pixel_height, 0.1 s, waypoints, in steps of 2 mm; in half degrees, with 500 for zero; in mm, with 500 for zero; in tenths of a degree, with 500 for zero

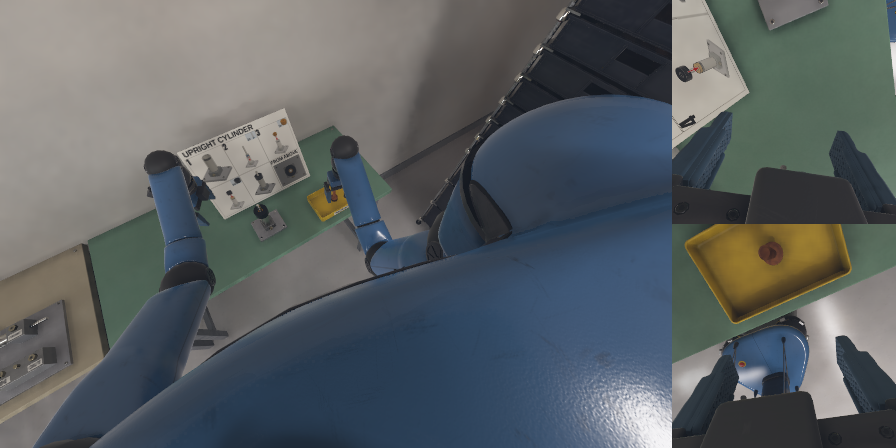R 22 718 473, 0 100 0, 94 0 33, 94. L -436 693 395, 0 100 0, 3 0 -100, 94. Base. Camera 1750, 0 90 44, 100 0 0

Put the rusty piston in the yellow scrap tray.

done
